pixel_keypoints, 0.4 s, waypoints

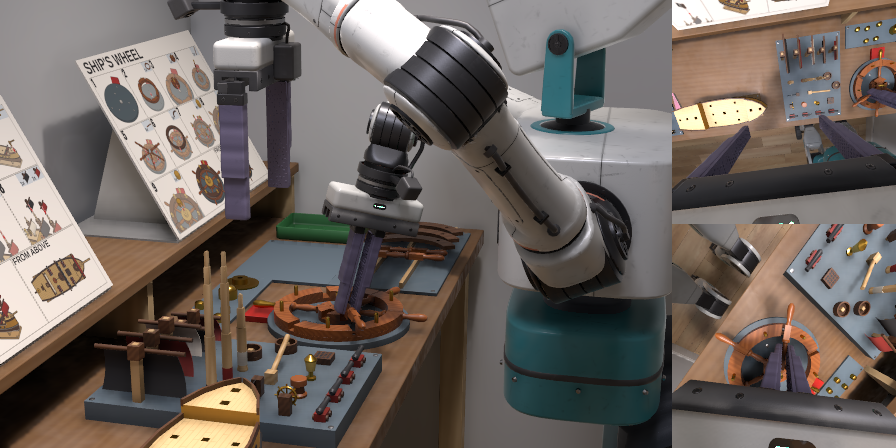R 17 114 1581, -24 95 20, -94 -18 -30, 9. L -82 -35 1199, 1 96 27, 26 -27 93, 128. Base. Camera 584, -1 -96 -27

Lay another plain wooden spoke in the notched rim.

R532501501517623500504619501 L420283500 B500500500
